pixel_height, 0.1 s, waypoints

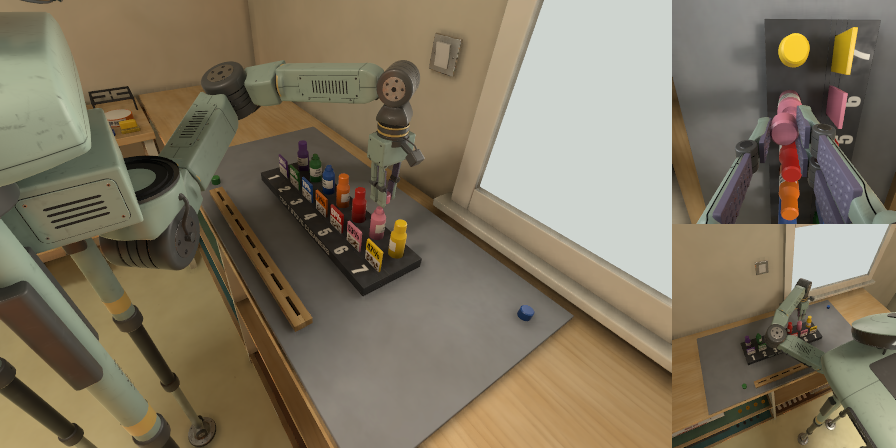R 122 444 646, 1 100 0, -84 1 -55, 25. Base. Camera 606, 1 64 77, 100 -2 0

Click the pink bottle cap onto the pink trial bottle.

R379199147500501501492 B500500500
